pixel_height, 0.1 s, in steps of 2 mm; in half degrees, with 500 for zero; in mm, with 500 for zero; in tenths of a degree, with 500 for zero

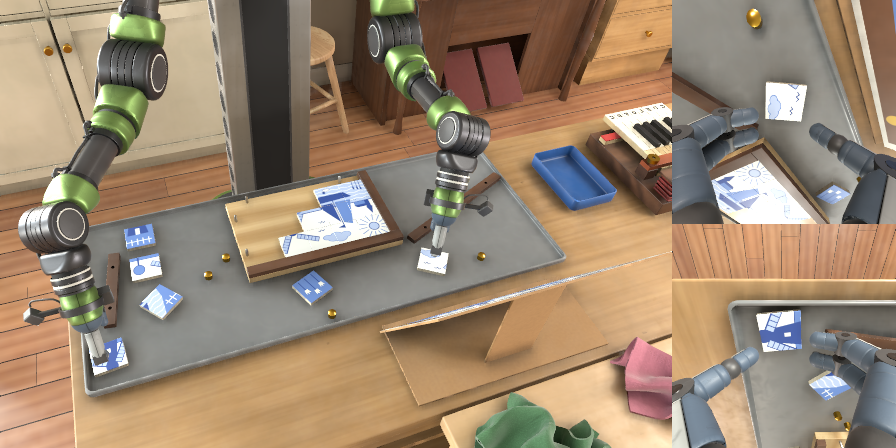R -370 887 527, 0 100 1, -43 -1 90, 50, tips 0 -34 131, 12 33 132, -12 33 132. L 241 872 764, 0 100 1, -26 1 -97, 50, tips 0 34 131, 12 -33 132, -12 -33 132. Base. Camera 1704, 3 73 68, 100 -4 0

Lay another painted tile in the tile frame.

R106352392500500500499t500500500i500499500m500499500 L436241416500500500499t500500500i500500501m500500500 B500500500
